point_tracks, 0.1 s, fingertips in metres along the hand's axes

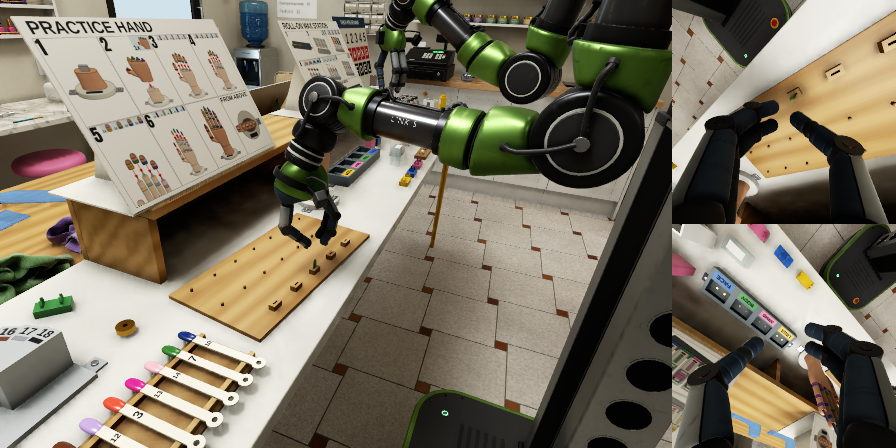R 142 -380 1088, -4 89 46, 43 43 -79, 45, tips 0 -31 146, 12 31 147, -12 31 147. L -40 24 718, 15 82 56, -91 33 -24, 12, tips 0 15 145, 12 -14 146, -12 -14 146. Base. Camera 433, 4 -89 -46
0: (391.4, 35.6, 1.033)
1: (380.7, 82.2, 1.114)
2: (393.3, 85.9, 1.062)
3 thumb: (0.000, -0.031, 0.146)
4 index: (0.012, 0.031, 0.147)
5 middle: (-0.012, 0.031, 0.147)
10: (299.5, 177.7, 0.652)
11: (304.7, 239.3, 0.714)
12: (321.0, 233.2, 0.722)
13 thumb: (0.000, 0.015, 0.145)
14 index: (0.012, -0.014, 0.146)
15 middle: (-0.012, -0.014, 0.146)
base: (0.000, 0.000, 0.000)

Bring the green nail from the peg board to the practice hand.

0: (391.4, 35.6, 1.033)
1: (380.7, 82.2, 1.114)
2: (393.3, 85.9, 1.063)
4 index: (0.012, 0.030, 0.147)
5 middle: (-0.012, 0.030, 0.147)
10: (299.8, 187.2, 0.656)
11: (304.5, 247.7, 0.718)
12: (320.8, 241.7, 0.726)
